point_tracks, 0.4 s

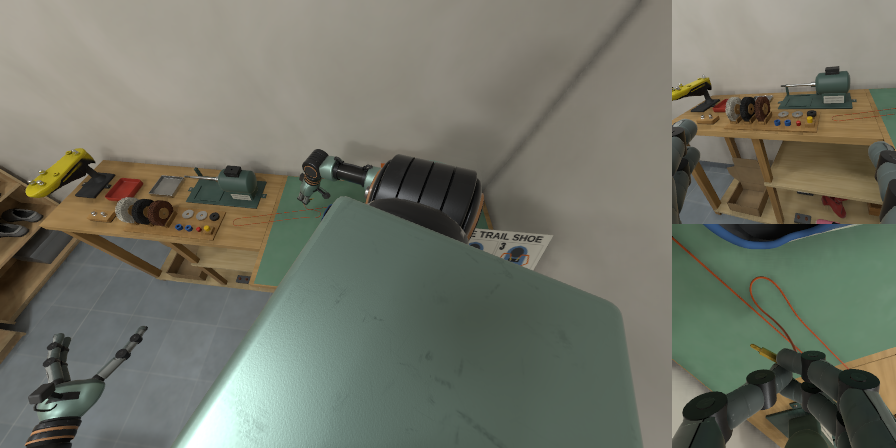R -119 -105 908, -26 34 90, -52 74 -43, 0, tips 0 -2 143, 12 3 146, -12 2 145. L -538 260 514, -20 -71 68, 97 -2 26, 126, tips 0 75 145, 12 -74 147, -12 -74 147. Base. Head -62 57. Camera 1649, 0 -54 -84
0: (310.1, 182.1, 0.800)
1: (307.0, 195.5, 0.912)
2: (304.1, 198.9, 0.904)
3: (0.000, -0.002, 0.143)
4: (0.012, 0.003, 0.146)
5: (-0.012, 0.002, 0.145)
10: (68.8, 401.6, 0.433)
11: (138.8, 331.7, 0.533)
12: (60.1, 341.3, 0.496)
13: (0.000, 0.075, 0.145)
14: (0.012, -0.074, 0.147)
15: (-0.012, -0.074, 0.147)
base: (0.000, 0.000, 0.000)
head: (-1.089, 0.998)

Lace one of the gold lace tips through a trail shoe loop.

0: (299.9, 205.8, 0.769)
1: (294.5, 216.7, 0.878)
2: (291.2, 220.1, 0.868)
3: (0.000, 0.013, 0.134)
4: (0.012, -0.010, 0.139)
5: (-0.012, -0.011, 0.139)
10: (68.7, 401.7, 0.433)
11: (138.7, 331.8, 0.533)
12: (60.0, 341.4, 0.496)
head: (-1.087, 0.999)
